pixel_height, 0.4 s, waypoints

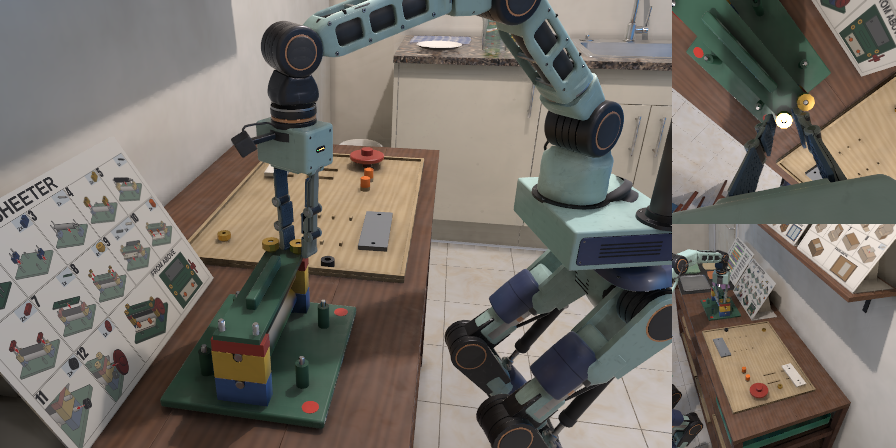R -61 403 785, -1 100 0, -79 0 61, 33. Base. Camera 548, 0 44 90, 100 1 0

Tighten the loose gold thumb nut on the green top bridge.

R296235148500496500501 B500500500
